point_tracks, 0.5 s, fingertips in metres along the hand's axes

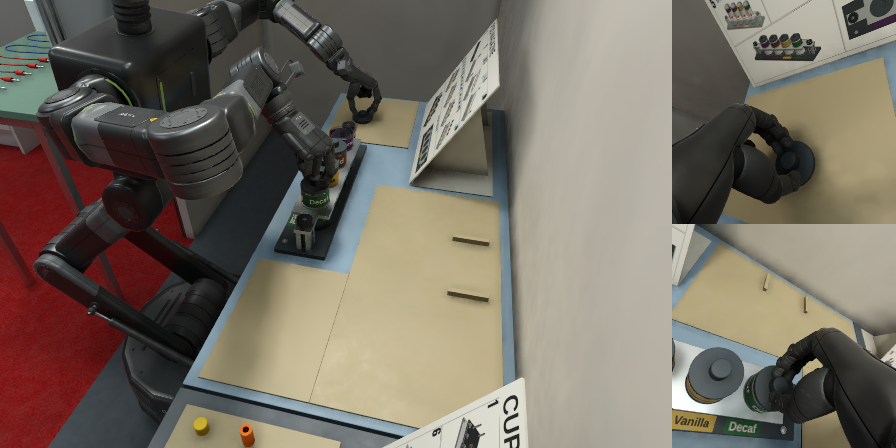R -41 -94 942, 1 75 66, 87 32 -37, 15, tips 14 30 125, 24 59 126, 6 61 125, -10 43 56, -22 41 51. L 76 -319 1348, 0 76 65, -96 18 -21, 28, tips 15 -25 124, 23 -69 125, 6 -68 125, -10 -41 66, -22 -39 60. Base. Camera 660, 0 -76 -65
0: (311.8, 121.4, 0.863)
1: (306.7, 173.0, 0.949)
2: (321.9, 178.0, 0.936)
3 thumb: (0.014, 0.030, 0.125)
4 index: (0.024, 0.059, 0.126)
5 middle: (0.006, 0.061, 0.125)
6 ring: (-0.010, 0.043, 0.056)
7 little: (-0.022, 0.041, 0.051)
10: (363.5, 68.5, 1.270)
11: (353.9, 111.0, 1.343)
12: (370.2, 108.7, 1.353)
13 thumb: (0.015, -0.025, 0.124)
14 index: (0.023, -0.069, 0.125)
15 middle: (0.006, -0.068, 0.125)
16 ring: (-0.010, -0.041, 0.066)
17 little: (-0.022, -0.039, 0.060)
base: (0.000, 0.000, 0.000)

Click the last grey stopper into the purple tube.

0: (311.8, 122.4, 0.864)
1: (304.5, 173.1, 0.952)
2: (324.0, 179.6, 0.935)
3 thumb: (0.014, 0.023, 0.125)
4 index: (0.024, 0.068, 0.126)
5 middle: (0.006, 0.068, 0.125)
6 ring: (-0.010, 0.042, 0.057)
7 little: (-0.021, 0.041, 0.052)
10: (363.5, 68.6, 1.270)
11: (356.1, 110.7, 1.344)
12: (367.9, 109.0, 1.352)
13 thumb: (0.015, -0.031, 0.124)
14 index: (0.023, -0.061, 0.125)
15 middle: (0.006, -0.059, 0.125)
17 little: (-0.021, -0.039, 0.060)
